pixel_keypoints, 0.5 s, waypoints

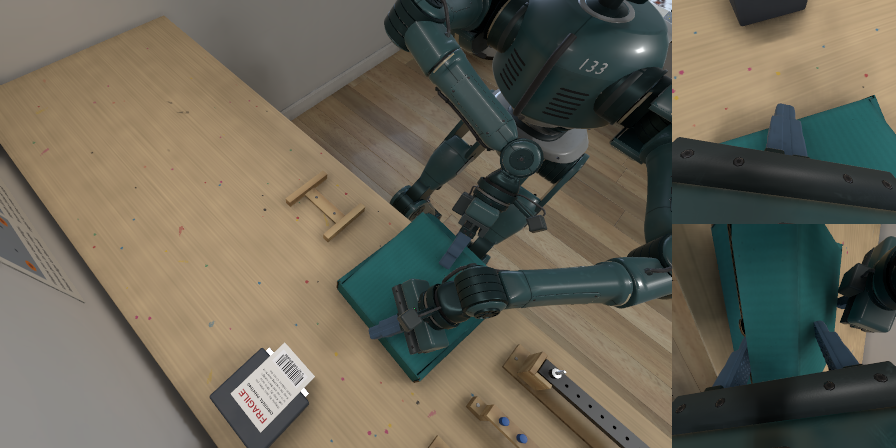R 217 58 669, -42 81 41, -44 22 -87, 69. L 75 196 637, -64 47 60, -19 -86 47, 0. Base. Camera 710, 5 -48 -88

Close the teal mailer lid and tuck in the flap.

R646473503613538504605560515 L592629514540651517542667517 B500500500
